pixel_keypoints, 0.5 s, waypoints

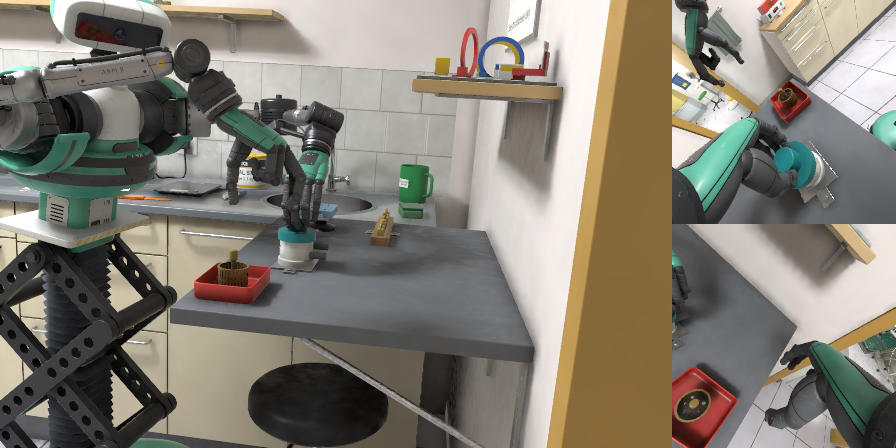R -112 -40 948, -5 97 22, 100 5 -1, 70, tips 15 4 124, 24 89 126, 6 89 125, -10 40 66, -22 39 59. L -77 -10 1235, -5 98 21, 28 -19 94, 31, tips 15 -25 124, 22 -71 126, 4 -72 126, -12 -65 122, -28 -67 109. Base. Camera 348, 6 -98 -21

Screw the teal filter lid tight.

R428342500398458500454463500t500500500i500500500m500500500r500500500l501500499 L465402500471492486453492514t500494499i499504499m500502500r500499500l500499500 B500501500
